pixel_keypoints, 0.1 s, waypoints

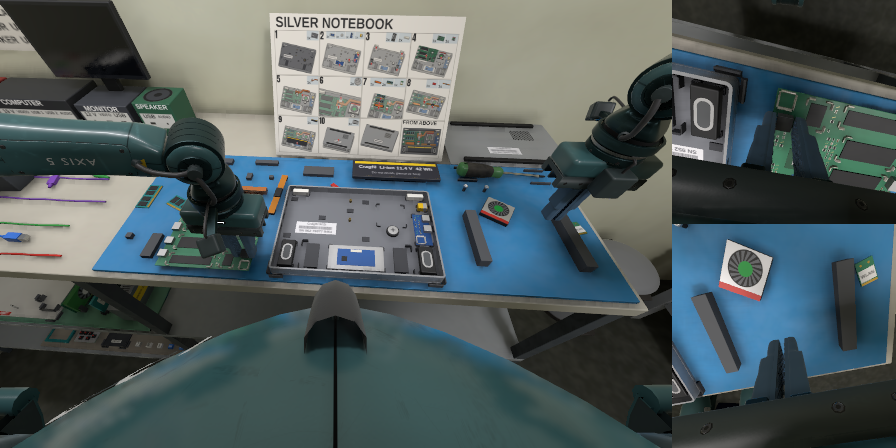R 364 -21 454, 0 62 79, 100 5 -4, 4. L -164 45 484, 0 63 78, -100 -5 5, 18. Base. Head 0 52. Camera 442, 0 -62 -78

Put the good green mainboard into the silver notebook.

R772391500706479500724480500 L385468497400536498415536499 E497498
